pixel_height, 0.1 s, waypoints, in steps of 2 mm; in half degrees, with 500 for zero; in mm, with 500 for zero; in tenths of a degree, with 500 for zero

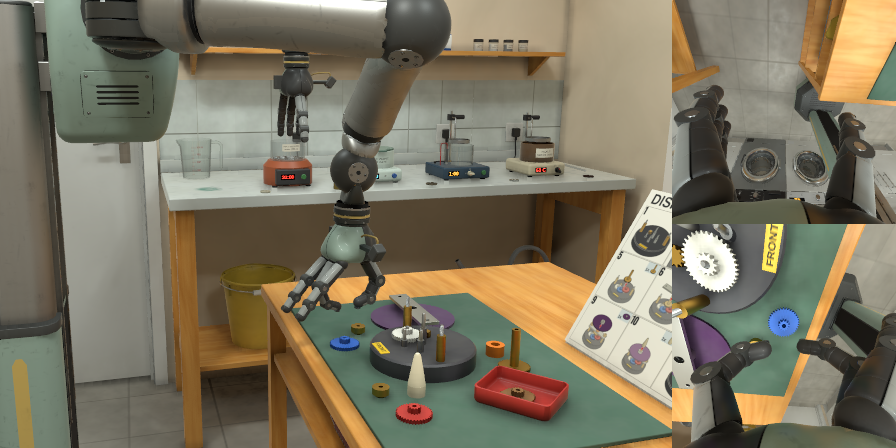R 22 397 1121, -4 100 -3, -84 -5 -54, 26, tips 0 -23 129, 23 102 129, 0 21 130, -23 102 129. L -91 155 1671, 0 100 0, 28 0 -96, 126, tips 0 76 145, 23 -74 147, 0 -74 147, -23 -74 147. Base. Camera 1320, 0 22 98, 100 -1 0

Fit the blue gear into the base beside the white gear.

R344314457500499500500t500500500i500499501m500500500r500501499 L296131583500500500500 B500501500
